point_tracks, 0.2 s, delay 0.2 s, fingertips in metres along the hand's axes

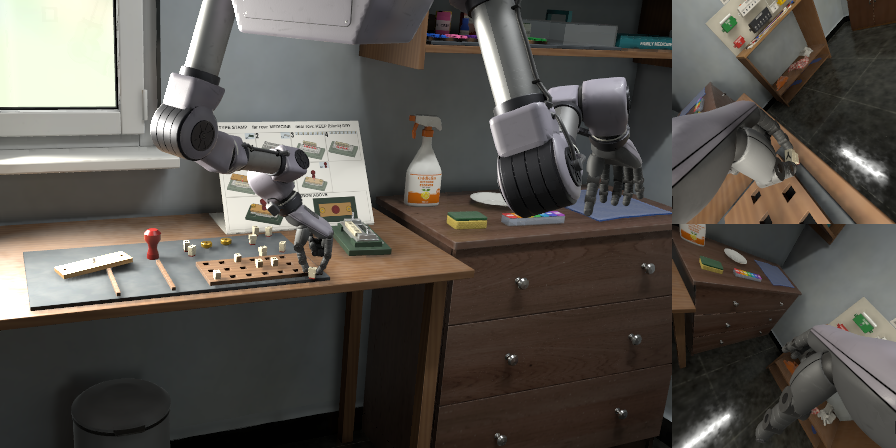R 480 -38 1395, -6 96 29, 60 -20 78, 96, tips 15 -12 123, 26 105 124, 5 106 125, -16 106 122, -40 102 103. L -49 94 1676, -6 95 29, -100 -4 -9, 4, tips 14 -32 124, 21 -59 126, 5 -43 72, -11 -40 64, -27 -38 57. Base. Camera 1413, 6 -96 -29
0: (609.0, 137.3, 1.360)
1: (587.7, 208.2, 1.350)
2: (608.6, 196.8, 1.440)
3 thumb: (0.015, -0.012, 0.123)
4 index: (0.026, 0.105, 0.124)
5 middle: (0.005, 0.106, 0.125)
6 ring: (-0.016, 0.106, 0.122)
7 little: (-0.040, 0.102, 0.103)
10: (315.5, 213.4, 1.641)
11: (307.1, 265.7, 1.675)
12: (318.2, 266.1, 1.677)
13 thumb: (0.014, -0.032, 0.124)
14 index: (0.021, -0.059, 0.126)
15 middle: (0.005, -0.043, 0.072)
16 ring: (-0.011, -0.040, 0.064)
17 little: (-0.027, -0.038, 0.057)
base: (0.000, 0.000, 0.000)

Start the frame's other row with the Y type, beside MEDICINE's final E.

10: (315.4, 201.4, 1.655)
11: (307.4, 253.7, 1.688)
12: (316.4, 253.9, 1.691)
13 thumb: (0.016, -0.043, 0.121)
14 index: (0.021, -0.047, 0.122)
15 middle: (0.005, -0.043, 0.067)
16 ring: (-0.011, -0.040, 0.059)
17 little: (-0.027, -0.038, 0.055)
